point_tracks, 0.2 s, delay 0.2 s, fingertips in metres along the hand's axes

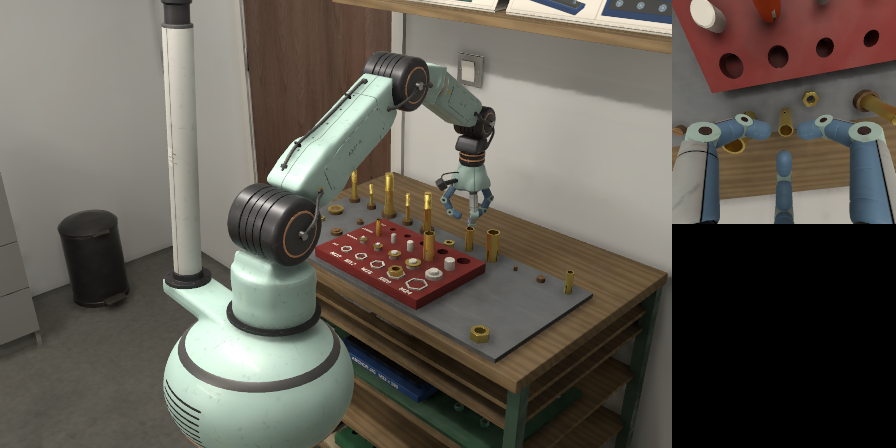R 321 -9 1737, 2 90 43, -2 -43 90, 33, tips 0 -24 133, 21 12 133, -21 12 132. Base. Camera 1681, -3 -90 -44
0: (470.1, 173.2, 1.685)
1: (469.2, 223.9, 1.713)
2: (465.2, 214.6, 1.761)
3 thumb: (0.000, -0.024, 0.133)
4 index: (0.021, 0.012, 0.133)
5 middle: (-0.021, 0.012, 0.132)
base: (0.000, 0.000, 0.000)

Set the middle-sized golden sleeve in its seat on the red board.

0: (472.2, 180.2, 1.699)
1: (471.7, 230.3, 1.728)
2: (467.6, 220.8, 1.776)
5 middle: (-0.021, 0.013, 0.132)
